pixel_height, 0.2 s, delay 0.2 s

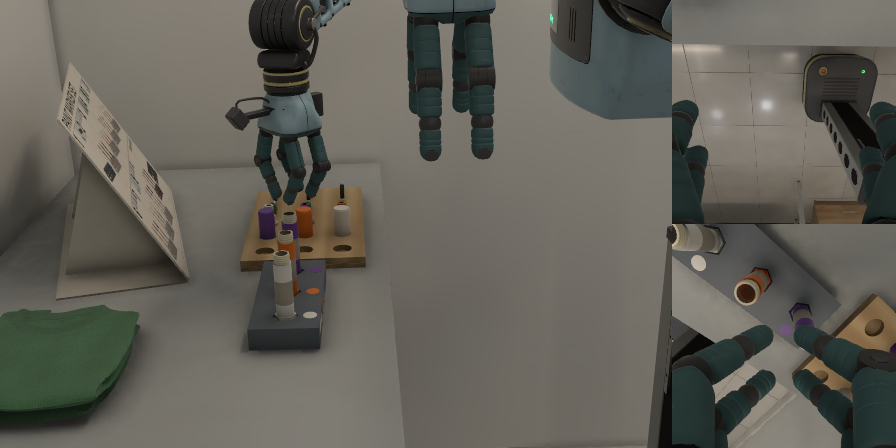R -74 396 1148, 0 100 0, -62 0 78, 13, tips 19 -15 131, 19 15 131, -19 15 131, -19 -14 131. L 80 183 685, 0 100 0, 2 0 100, 112, tips 19 66 131, 19 -66 131, -19 -66 131, -19 66 131. Base. Camera 560, -2 37 93, 100 4 0

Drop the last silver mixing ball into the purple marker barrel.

R287170153500500500499t500499500i500500500m500500500r500501500 L446116377500500500500 B500500500
